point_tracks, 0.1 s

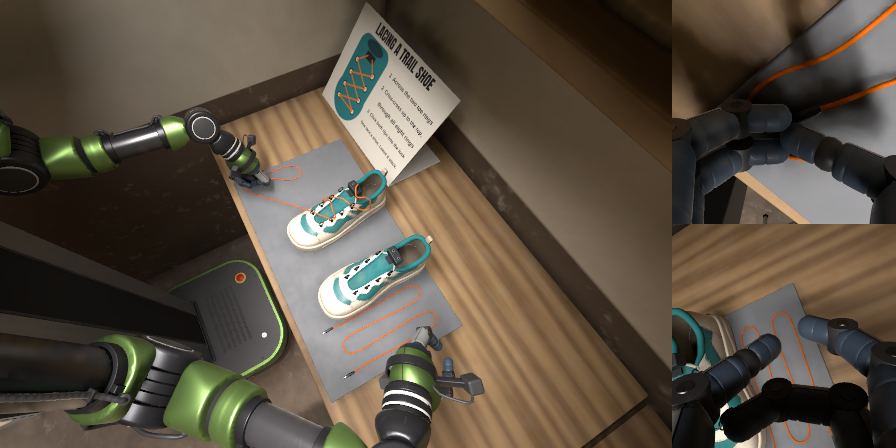R 169 215 518, 54 4 84, 20 96 -17, 0, tips 0 -11 146, 12 18 147, -12 -21 98. L -244 -116 914, -1 41 91, 95 28 -12, 0, tips 0 7 128, 12 -5 130, -12 -3 130. Base. Camera 800, 0 -41 -91
0: (412.9, 379.7, 0.417)
1: (435.0, 345.9, 0.520)
2: (438.0, 358.3, 0.517)
3: (0.000, -0.011, 0.146)
4: (0.012, 0.018, 0.147)
5: (-0.012, -0.021, 0.098)
10: (240.9, 159.1, 0.805)
11: (255.1, 184.4, 0.913)
12: (248.8, 182.6, 0.916)
13: (0.000, 0.007, 0.128)
14: (0.012, -0.005, 0.130)
15: (-0.012, -0.003, 0.130)
base: (0.000, 0.000, 0.000)

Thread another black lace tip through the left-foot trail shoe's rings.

0: (412.9, 379.9, 0.417)
1: (435.0, 346.0, 0.520)
2: (438.1, 358.5, 0.516)
5: (-0.012, -0.022, 0.097)
10: (238.4, 156.0, 0.792)
11: (253.0, 182.1, 0.901)
12: (246.7, 180.2, 0.903)
13: (0.000, 0.005, 0.128)
14: (0.012, -0.002, 0.129)
15: (-0.012, -0.002, 0.129)
